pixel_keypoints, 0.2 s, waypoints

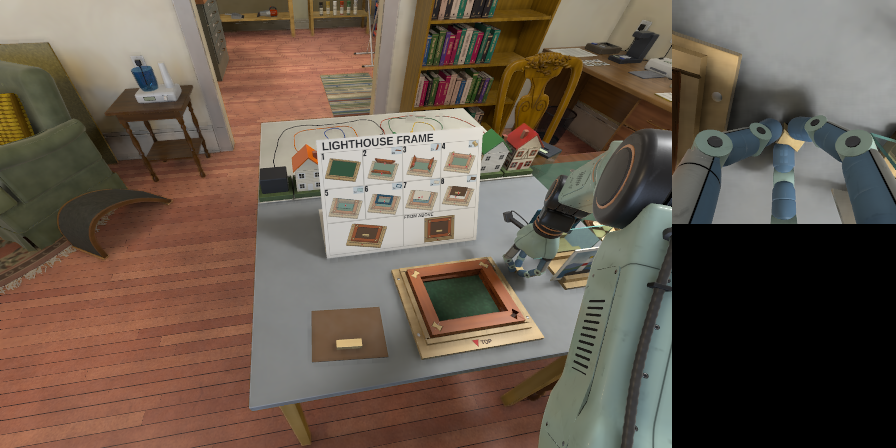R 488 117 781, 1 69 72, 100 3 -4, 9, tips 0 -11 147, 11 6 147, -12 7 147. Base. Camera 659, 0 -69 -72

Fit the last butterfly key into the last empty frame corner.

R701520500676563500683564500t500503497i494497495m506497496 B500500500
